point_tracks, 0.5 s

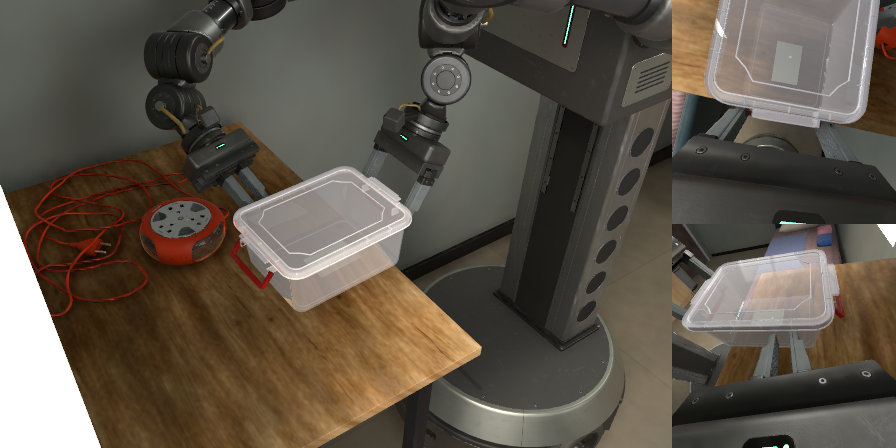R -116 -27 1032, 65 75 -14, -66 47 -58, 16. L 75 -35 1047, -41 85 33, -55 -52 65, 90. Camera 719, 0 -78 -62
0: (210.3, 147.6, 1.048)
1: (267.6, 199.8, 1.043)
2: (250.3, 210.6, 1.021)
10: (417.8, 131.2, 1.007)
11: (362.5, 183.3, 1.083)
12: (405.2, 218.7, 1.011)

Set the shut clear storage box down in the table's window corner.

0: (207.9, 128.2, 1.027)
1: (266.5, 181.3, 1.022)
2: (248.8, 191.9, 1.001)
10: (420.4, 110.1, 0.986)
11: (366.8, 167.2, 1.055)
12: (403.2, 196.3, 0.996)
